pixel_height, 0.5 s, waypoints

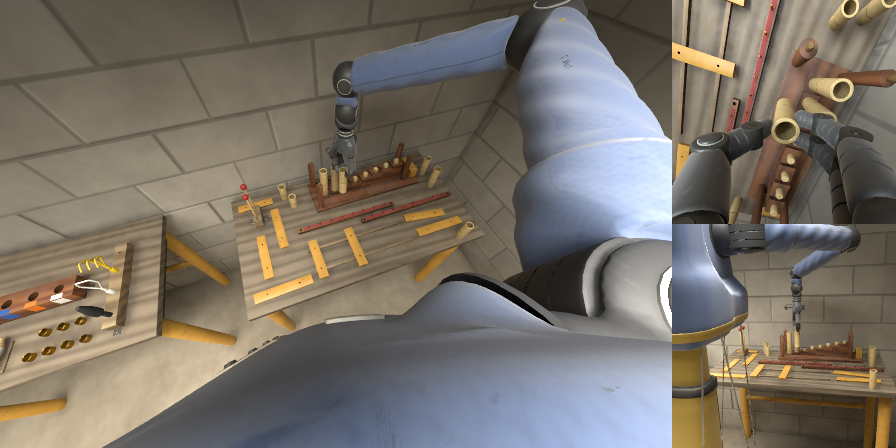R 30 691 687, -1 100 0, -56 0 83, 25, tips 0 -24 176, 15 23 178, -15 23 178. Base. Head -16 58. Camera 919, 0 85 52, 100 0 0

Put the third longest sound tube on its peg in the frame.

R346159217501508500486t500515495i500488496m500489497 B500500500
